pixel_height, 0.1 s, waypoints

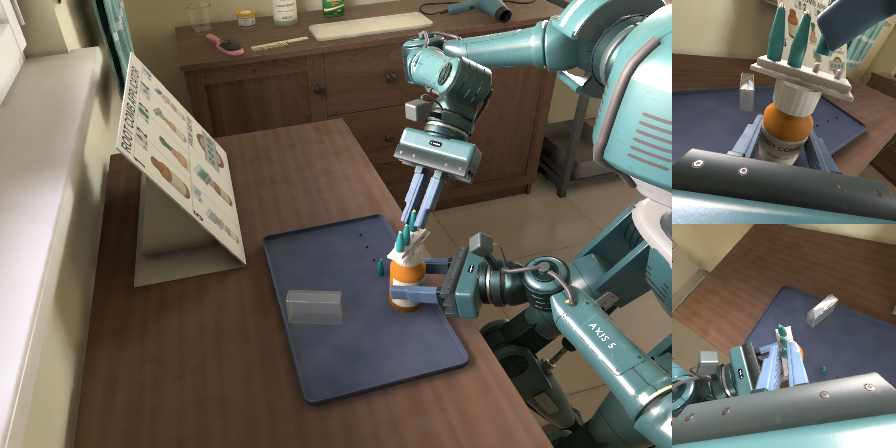R 94 476 651, -38 74 -56, -83 0 56, 11. L 82 587 642, -90 25 36, 38 0 93, 52. Base. Camera 637, -3 59 80, 100 4 0

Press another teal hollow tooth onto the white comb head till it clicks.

R413219157499501500489 L404280046499499498495
